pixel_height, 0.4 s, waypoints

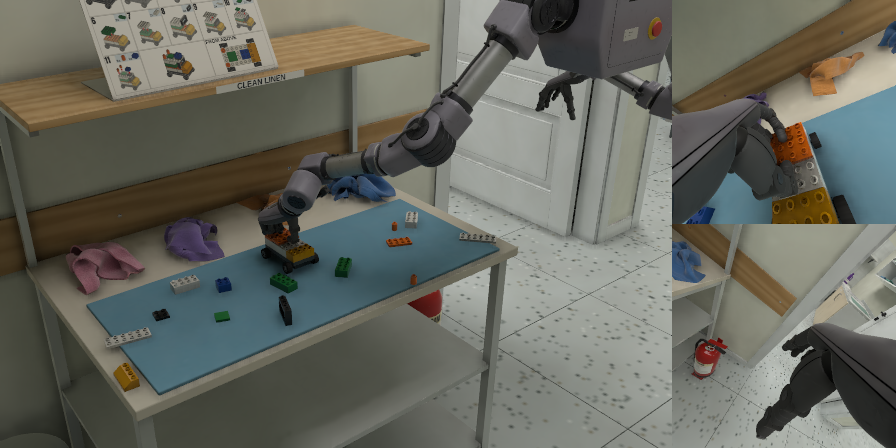R 649 697 2142, 0 100 0, -60 0 80, 96, tips 15 -12 123, 26 105 124, 5 106 125, -16 106 122, -40 102 103. L -144 868 1670, 5 98 17, 73 8 -68, 16, tips 15 -24 108, 23 -66 110, 5 -45 63, -12 -43 56, -28 -41 51. Base. Camera 935, -1 44 90, 100 1 0

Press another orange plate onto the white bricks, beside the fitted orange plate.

R555111237 L283233079500500500505t500504500i500495500m500502509r500502507l501503507 B500500500
